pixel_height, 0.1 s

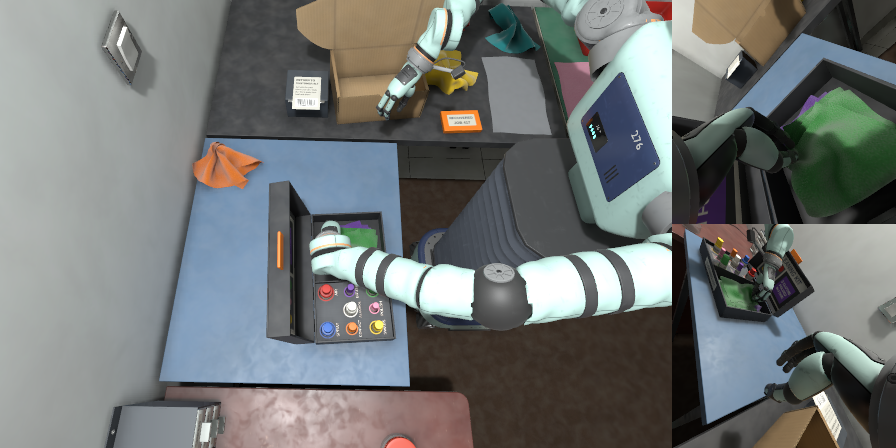R 152 708 595, -7 100 -5, -81 -9 -58, 28, tips 13 19 105, 18 60 105, 3 59 105. L 8 823 290, 1 100 -7, 11 -7 -99, 3, tips 13 -32 104, 18 -48 105, 4 -47 105. Base. Camera 870, 2 92 39, 100 -2 0

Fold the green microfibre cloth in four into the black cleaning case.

R392111162500500500499t500499500m500500500 L332246038500500500498t500497499i500502499m500501500
